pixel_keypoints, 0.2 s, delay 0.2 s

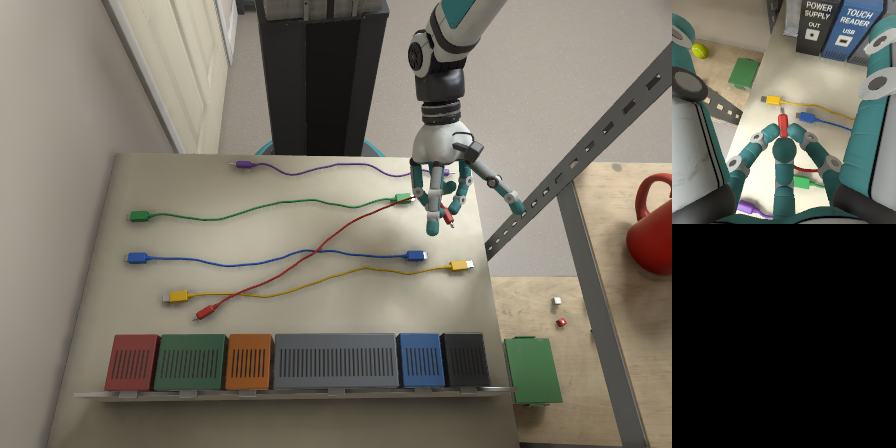R 189 -25 749, 15 92 37, -75 -14 65, 85, tips 0 -119 127, 112 -37 129, 9 8 145, 13 -17 93, -11 -6 145. Base. Camera 756, 6 -43 -90

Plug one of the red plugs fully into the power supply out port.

R607370502633480507586469496t500500500i500501501m490492493r500500500l511507493 B500500500
